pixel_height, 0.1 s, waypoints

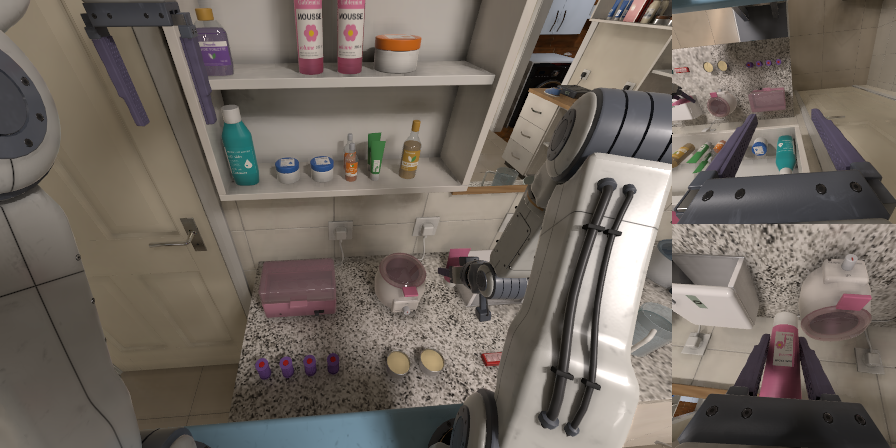R 311 578 480, 4 72 69, -100 4 2, 40. L -218 128 377, 0 100 0, -100 0 -7, 80. Camera 771, 0 65 76, 100 0 0

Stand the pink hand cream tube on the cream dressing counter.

R447293096501492504490 L174114643
